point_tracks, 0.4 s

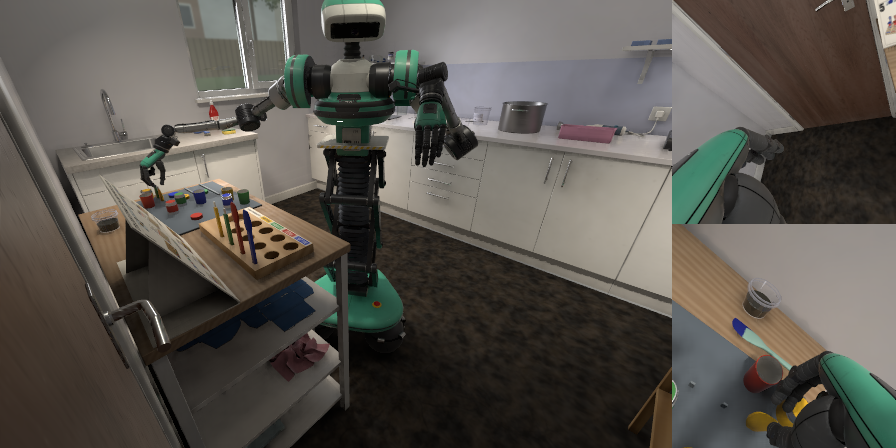R -755 -172 1269, 2 89 46, -69 35 -63, 17, tips 15 31 125, 24 63 125, 6 63 126, -10 41 66, -22 39 60. L 232 -189 827, 3 89 46, 23 -45 86, 96, tips 15 12 123, 21 -106 124, 4 -106 125, -13 -107 122, -28 -104 102. Base. Camera 1347, -3 -89 -46
0: (147.4, 154.0, 1.213)
1: (161.0, 181.0, 1.280)
2: (151.6, 183.4, 1.257)
3: (0.015, 0.031, 0.125)
4: (0.024, 0.063, 0.125)
5: (0.006, 0.063, 0.126)
6: (-0.010, 0.041, 0.066)
7: (-0.022, 0.039, 0.060)
10: (424.0, 107.9, 0.772)
11: (419.0, 149.2, 0.877)
12: (419.3, 160.0, 0.777)
13: (0.015, 0.012, 0.123)
14: (0.021, -0.106, 0.124)
15: (0.004, -0.106, 0.125)
16: (-0.013, -0.107, 0.122)
17: (-0.028, -0.104, 0.102)
base: (0.000, 0.000, 0.000)

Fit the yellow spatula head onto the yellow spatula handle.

0: (150.0, 161.8, 1.229)
1: (162.3, 188.4, 1.293)
2: (154.8, 190.3, 1.274)
3: (0.015, 0.036, 0.125)
4: (0.024, 0.059, 0.125)
5: (0.006, 0.058, 0.126)
6: (-0.010, 0.040, 0.065)
7: (-0.021, 0.039, 0.059)
10: (424.0, 107.9, 0.771)
11: (419.0, 149.1, 0.877)
12: (419.3, 160.0, 0.777)
